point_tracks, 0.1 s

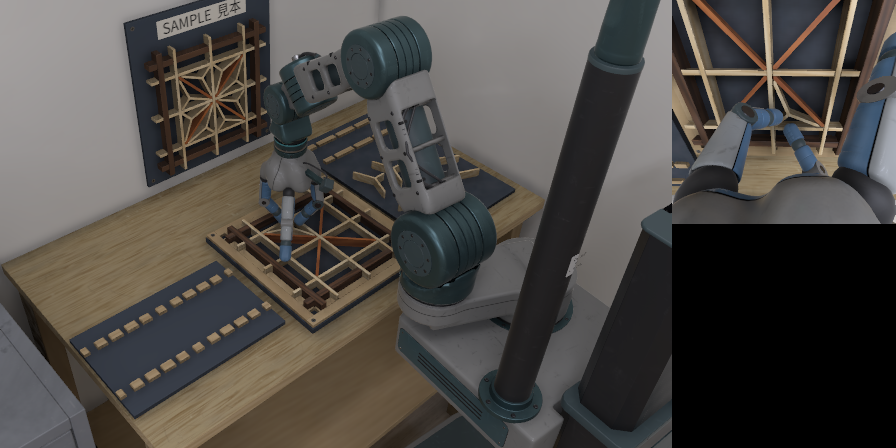R -87 -14 1432, -4 75 66, -100 -5 0, 9, tips 0 -15 157, 129 0 133, 0 12 157, -126 0 136. Base. Camera 1759, 5 -77 -64
0: (289.7, 165.9, 1.353)
1: (297.3, 216.3, 1.432)
2: (282.3, 215.6, 1.432)
3: (0.000, -0.015, 0.157)
4: (0.129, 0.000, 0.133)
5: (0.000, 0.012, 0.157)
6: (-0.126, 0.000, 0.136)
base: (0.000, 0.000, 0.000)

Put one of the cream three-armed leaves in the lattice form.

0: (289.9, 165.9, 1.354)
1: (300.6, 216.4, 1.433)
2: (279.5, 215.4, 1.433)
3: (0.000, -0.022, 0.158)
4: (0.128, 0.000, 0.133)
5: (0.000, 0.017, 0.158)
6: (-0.125, 0.000, 0.136)
